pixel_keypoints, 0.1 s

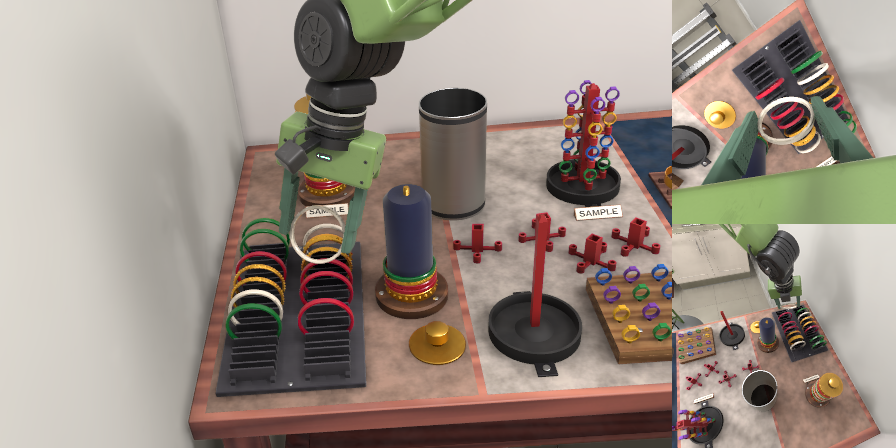R -23 14 879, -15 87 48, -94 -28 21, 68. Base. Camera 1515, -10 -82 -57

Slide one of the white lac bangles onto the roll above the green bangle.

R510352505515512489454474494 B500500500
